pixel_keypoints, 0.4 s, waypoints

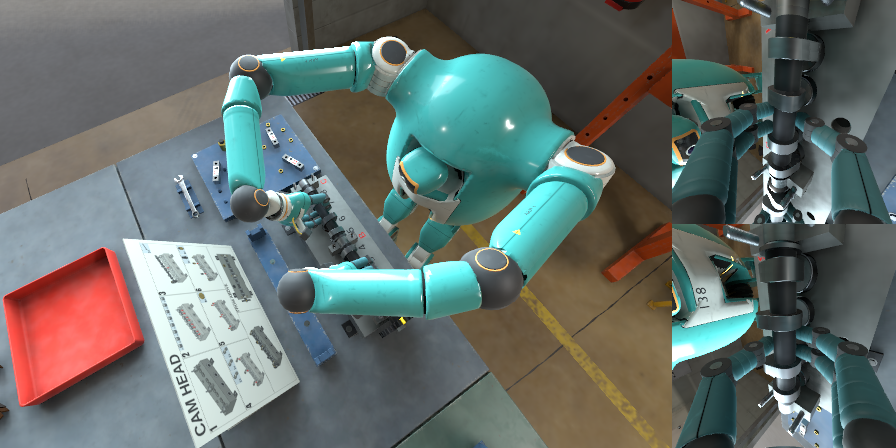R -36 -30 774, 55 3 84, -65 65 40, 20, tips 0 -18 145, 12 19 146, -12 19 146. L 66 118 705, 55 3 84, -65 65 40, 20, tips 0 20 146, 12 -18 146, -12 -18 146. Base. Camera 822, -1 -41 -91

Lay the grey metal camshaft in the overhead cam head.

R454475501492471498479490504t500493500i500508500m500507500 L499584501520584504535565498t500507500i500493500m500493500 B500500500
